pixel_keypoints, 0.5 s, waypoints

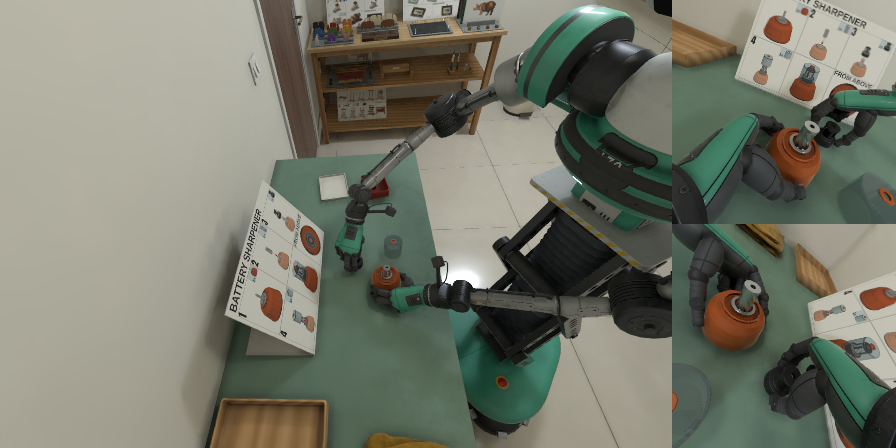R 63 117 996, 10 65 75, -37 73 -58, 41, tips 15 18 124, 24 75 126, 7 75 125, -10 40 66, -22 39 59. L 153 177 931, -32 -17 93, 88 -41 23, 79, tips 16 2 124, 24 -91 126, 6 -93 126, -10 -43 56, -22 -41 51. Base. Camera 860, -10 -64 -76

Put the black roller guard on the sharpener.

R516518500521546494516560506t502529492i499485496m500486495r500500497l501500497 L571610500561577498538596502t502455495i498523499m500520497r500500500l501501501 B500500500
